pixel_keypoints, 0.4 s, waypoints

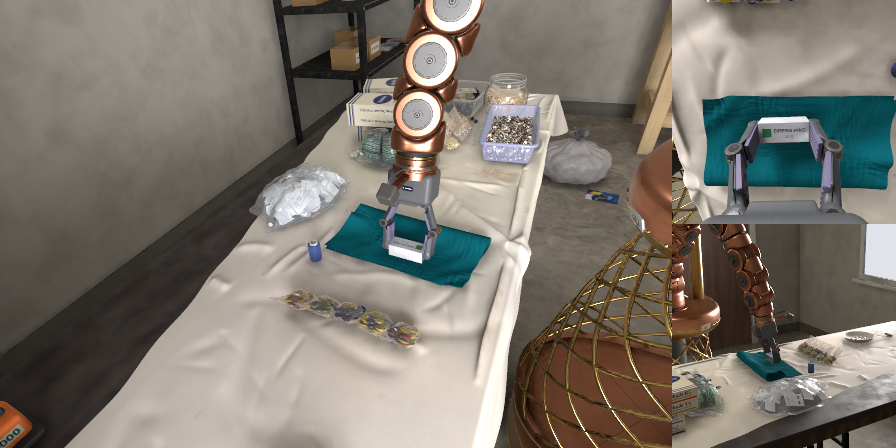R 122 36 675, 0 91 42, -86 -22 47, 60. Camera 457, -10 -81 -57

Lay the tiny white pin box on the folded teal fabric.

R577434505597545501545525509
